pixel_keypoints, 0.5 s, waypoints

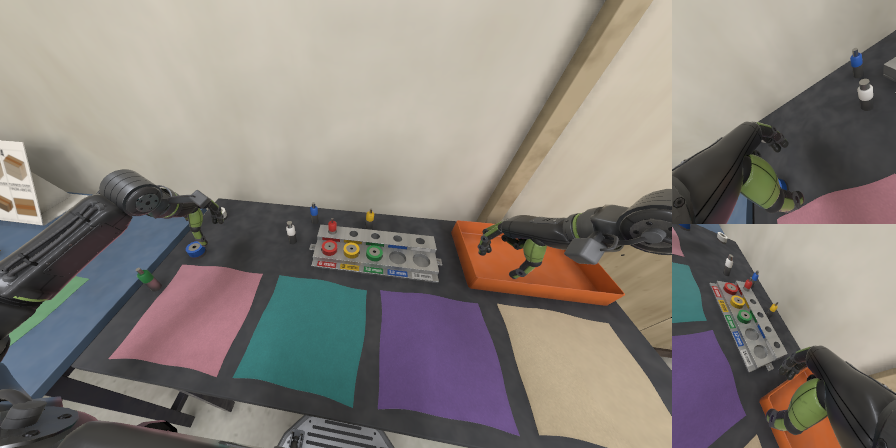R 345 76 471, 0 72 69, -41 -63 66, 52, tips 15 13 125, 24 80 126, 6 81 126, -10 40 66, -21 39 59. L -338 16 604, 1 73 68, -3 68 -73, 67, tips 15 -6 125, 24 -87 125, 7 -88 125, -10 -40 66, -22 -39 59. Base. Head 9 43. Camera 1397, 0 -73 -69

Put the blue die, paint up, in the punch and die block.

R697490500t500499500i500500500m500500500r500500500l499500500 L328464566344533556355498559t500500500i500500500m499500500r500500500l500500500 B500500500
